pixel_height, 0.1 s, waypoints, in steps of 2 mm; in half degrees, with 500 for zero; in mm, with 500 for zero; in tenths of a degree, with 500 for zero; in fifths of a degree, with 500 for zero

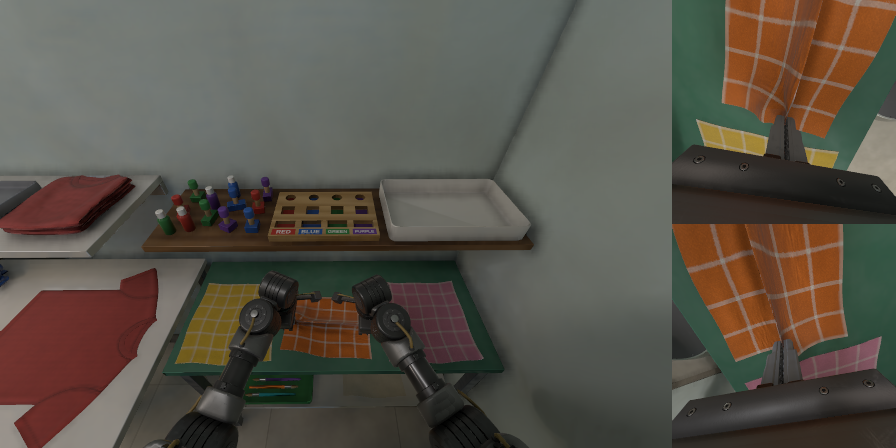R 86 731 380, 1 99 16, 6 -16 99, 2. L -135 731 393, 1 99 16, -6 16 -99, 3. Base. Head 0 41. Camera 1498, 0 66 75, 100 0 0

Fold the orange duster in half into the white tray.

R365323394506500500501 L289318394513499500502 B500500500 E501498
